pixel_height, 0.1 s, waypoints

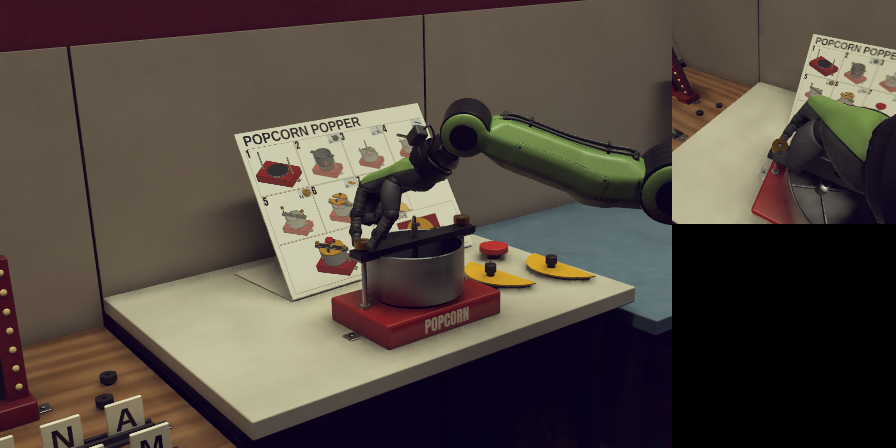R 24 383 1213, -36 90 -23, -60 -4 80, 8, tips 16 30 124, 16 62 126, 7 45 63, -10 43 56. Base. Camera 528, -1 28 96, 100 5 0

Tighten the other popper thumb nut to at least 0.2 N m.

R363239146500498499492t501499500i500501500m500500500r500499501 B500500499
